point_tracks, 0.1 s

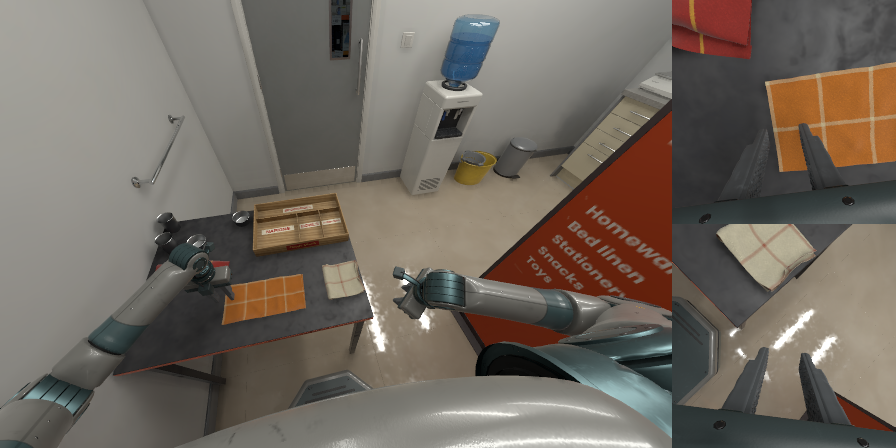R 208 227 713, -7 34 94, 63 -71 31, 40. L -397 260 795, -2 64 76, 98 -14 15, 39. Base. Head -12 50. Camera 1634, 0 -64 -77
0: (416.0, 292.5, 0.600)
1: (395.3, 302.1, 0.704)
2: (405.5, 286.8, 0.722)
10: (209.4, 281.1, 0.704)
11: (231.8, 294.6, 0.800)
12: (214.4, 297.8, 0.791)
base: (0.000, 0.000, 0.000)
head: (-0.209, 0.877)

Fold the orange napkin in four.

0: (416.0, 292.5, 0.600)
1: (395.4, 302.1, 0.704)
2: (405.5, 286.9, 0.722)
10: (210.0, 282.1, 0.709)
11: (232.4, 295.3, 0.805)
12: (215.2, 298.6, 0.796)
